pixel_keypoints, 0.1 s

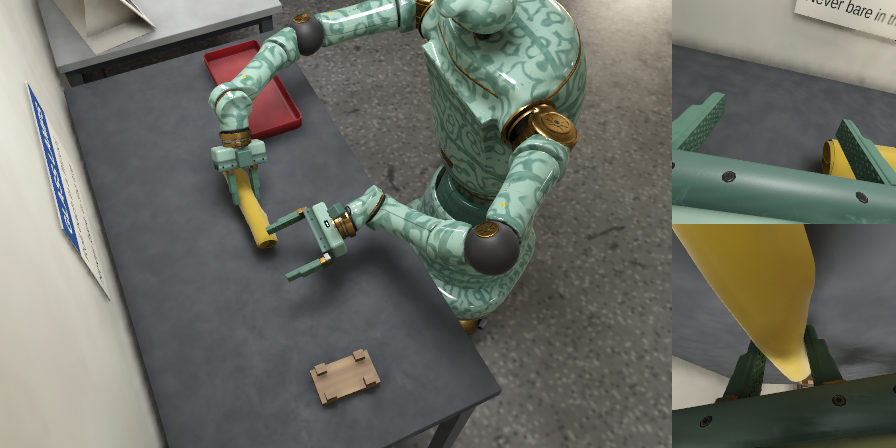R -202 -61 1363, 11 94 33, 89 -24 39, 37. L -110 57 1229, -90 43 -4, -39 -76 52, 110. Base. Camera 1149, 0 -57 -82

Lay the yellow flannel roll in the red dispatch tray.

R399350494399432496420424494 L498502500 B500500500
